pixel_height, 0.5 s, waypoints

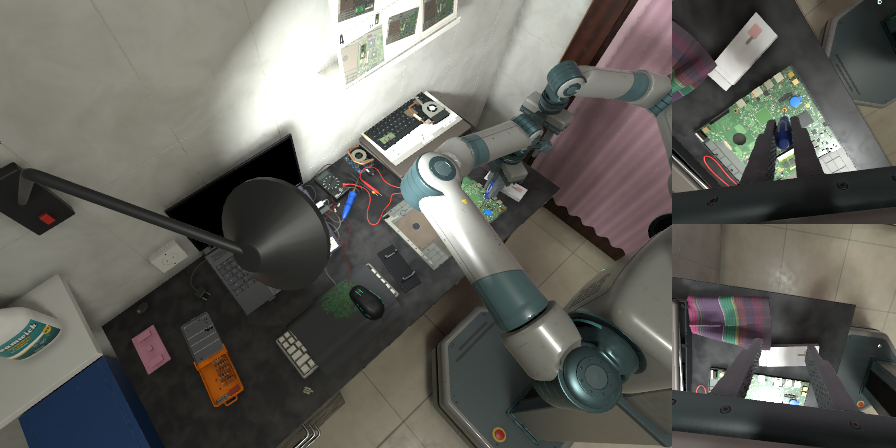R 545 984 785, 0 100 0, 64 0 -77, 60. L 419 1017 647, 0 100 0, 23 0 -97, 19. Base. Camera 1131, -5 88 47, 100 5 0

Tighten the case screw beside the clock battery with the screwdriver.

R526144147 L490191109499643499481 B500500500
